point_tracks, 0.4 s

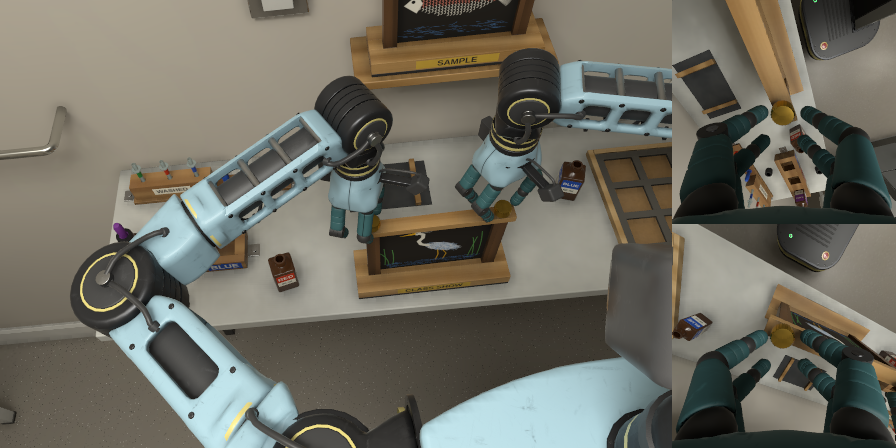R 229 -39 832, 7 51 86, -86 46 -21, 33, tips 18 -24 131, 19 25 131, -19 23 131, -19 -23 131. L 34 -7 829, 7 51 86, -26 84 -48, 33, tips 18 25 131, 19 -24 131, -19 -24 131, -19 24 131. Base. Camera 894, -7 -51 -86
0: (510.0, 144.6, 0.729)
1: (508.4, 188.0, 0.838)
2: (478.9, 204.7, 0.827)
3: (0.018, -0.024, 0.131)
4: (0.019, 0.025, 0.131)
5: (-0.019, 0.023, 0.131)
6: (-0.019, -0.023, 0.131)
10: (355.6, 168.7, 0.726)
11: (354.3, 233.5, 0.816)
12: (363.2, 203.0, 0.842)
13: (0.018, 0.025, 0.131)
14: (0.019, -0.024, 0.131)
15: (-0.019, -0.024, 0.131)
16: (-0.019, 0.024, 0.131)
base: (0.000, 0.000, 0.000)

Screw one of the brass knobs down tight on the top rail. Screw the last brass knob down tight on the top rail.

0: (505.0, 154.6, 0.721)
1: (485.8, 190.7, 0.837)
2: (492.7, 221.7, 0.810)
4: (0.019, 0.024, 0.131)
10: (359.5, 179.9, 0.716)
11: (376.5, 239.0, 0.809)
12: (348.7, 218.3, 0.829)
16: (-0.019, 0.023, 0.131)
